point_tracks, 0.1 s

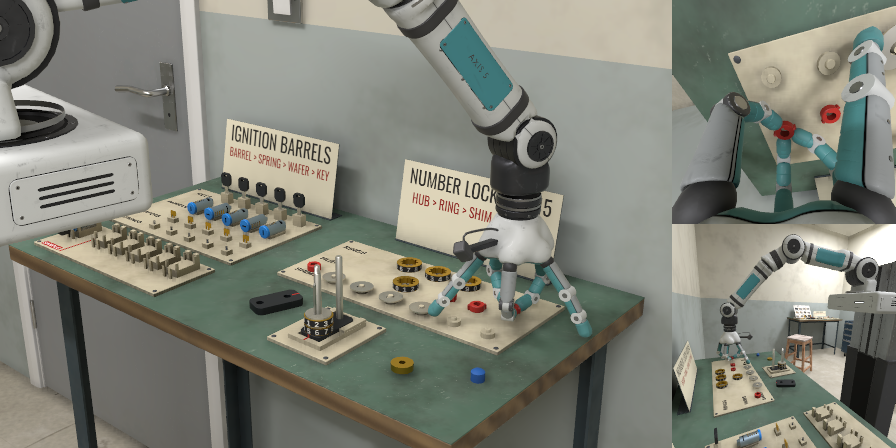R 246 124 1303, 2 93 36, 33 -34 88, 18, tips 0 -17 132, 103 -33 138, 10 14 133, -10 13 132, -101 -33 138. Base. Camera 593, -1 -94 -35
0: (515.7, 232.0, 1.260)
1: (508.9, 317.6, 1.286)
2: (513.1, 306.1, 1.320)
3: (0.000, -0.017, 0.132)
4: (0.103, -0.033, 0.138)
5: (0.010, 0.014, 0.133)
6: (-0.010, 0.013, 0.132)
7: (-0.101, -0.033, 0.138)
base: (0.000, 0.000, 0.000)

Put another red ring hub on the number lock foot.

0: (515.5, 217.4, 1.253)
1: (509.4, 301.6, 1.285)
2: (512.0, 294.7, 1.306)
3: (0.000, -0.014, 0.130)
4: (0.101, -0.033, 0.138)
5: (0.008, 0.011, 0.130)
6: (-0.008, 0.011, 0.131)
7: (-0.095, -0.031, 0.142)
